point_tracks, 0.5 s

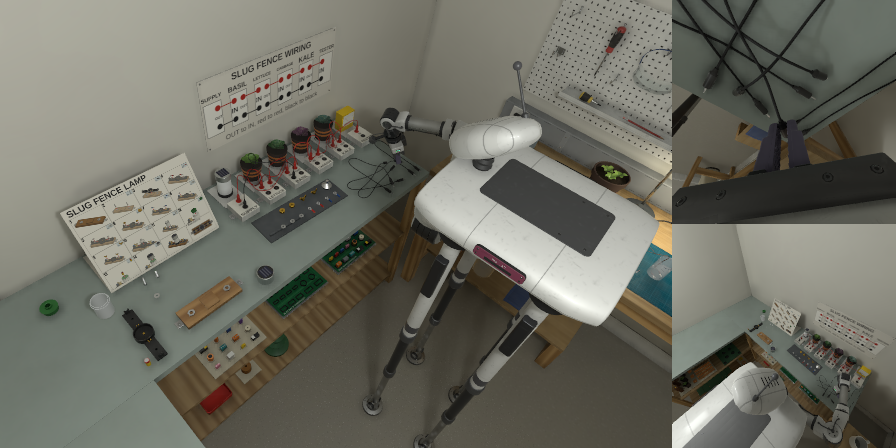R 257 -268 1879, 23 58 78, -20 -76 62, 10. Base. Camera 2166, 9 -65 -76
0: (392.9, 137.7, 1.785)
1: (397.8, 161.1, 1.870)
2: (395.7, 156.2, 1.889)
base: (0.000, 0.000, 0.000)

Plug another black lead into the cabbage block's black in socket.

0: (386.1, 124.9, 1.754)
1: (382.2, 150.5, 1.839)
2: (381.9, 147.3, 1.852)
